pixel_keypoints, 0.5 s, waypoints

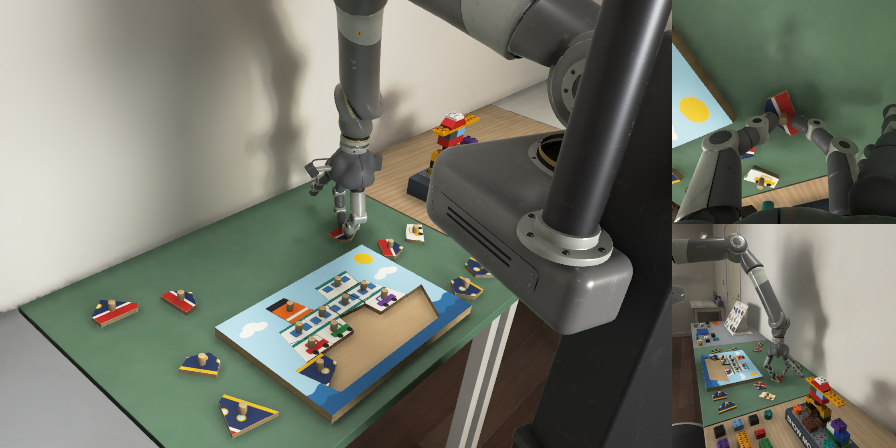R 21 -4 1450, -8 85 52, -36 -51 78, 17, tips 0 -20 176, 30 124 157, 0 20 178, -30 124 157. Base. Camera 782, 9 -85 -52

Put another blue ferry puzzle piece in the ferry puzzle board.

R514419498511497503508490494t500505499i500500500m500496499r500500500 B500500500
